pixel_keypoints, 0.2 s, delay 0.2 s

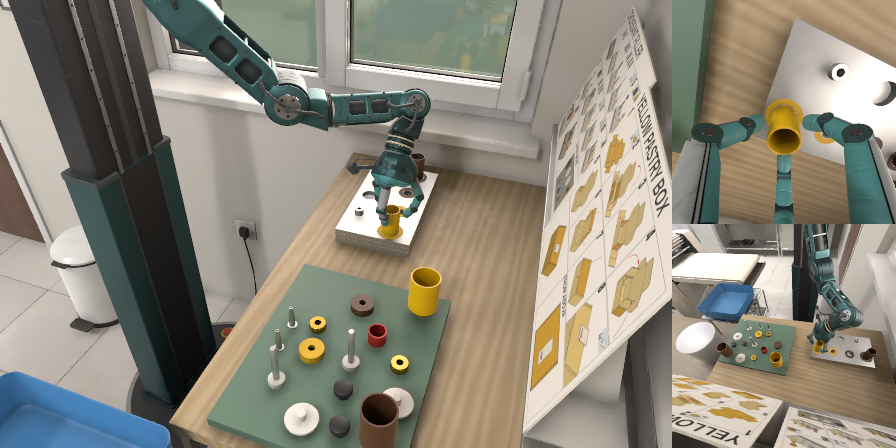R 127 -27 1193, 0 79 61, 48 -54 69, 51, tips 0 -34 152, 29 17 152, -29 17 152. Base. Camera 810, -1 -79 -61

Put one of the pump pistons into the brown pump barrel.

R558402485551485482558457491t500500500i501500500m500500500 B500500500
